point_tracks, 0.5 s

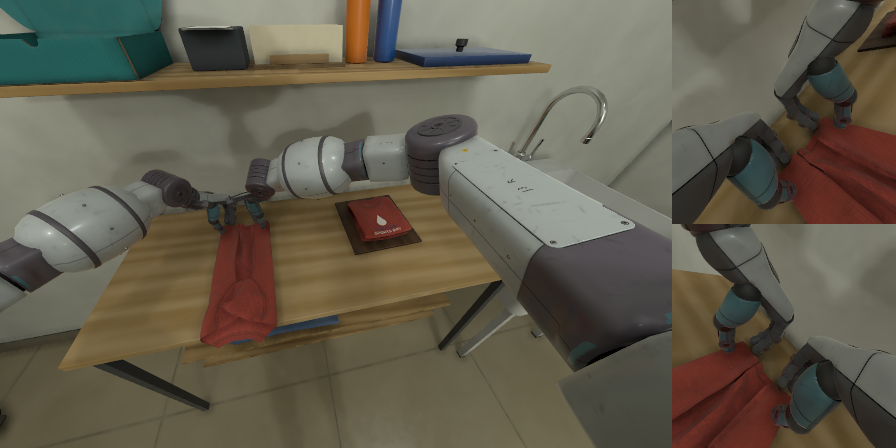R -283 -14 827, 1 75 66, -56 -54 62, 32, tips 21 32 153, 30 84 154, 6 84 155. L -398 2 810, -1 75 66, -18 65 -74, 32, tips 21 -32 154, 30 -84 155, 6 -84 154. Base. Camera 593, 0 -73 -68
0: (250.0, 191.8, 0.748)
1: (260.9, 223.0, 0.811)
2: (256.0, 215.5, 0.843)
3: (0.021, 0.032, 0.153)
4: (0.030, 0.084, 0.154)
5: (0.006, 0.084, 0.155)
10: (213.3, 195.9, 0.731)
11: (220.9, 228.2, 0.791)
12: (228.7, 218.9, 0.830)
13: (0.021, -0.032, 0.154)
14: (0.030, -0.084, 0.155)
15: (0.006, -0.084, 0.154)
base: (0.000, 0.000, 0.000)

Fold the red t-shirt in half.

0: (251.2, 195.5, 0.763)
1: (262.1, 226.2, 0.824)
2: (257.3, 218.9, 0.857)
3: (0.022, 0.032, 0.153)
4: (0.030, 0.084, 0.155)
10: (216.3, 199.9, 0.745)
11: (222.9, 231.6, 0.803)
12: (230.6, 222.5, 0.842)
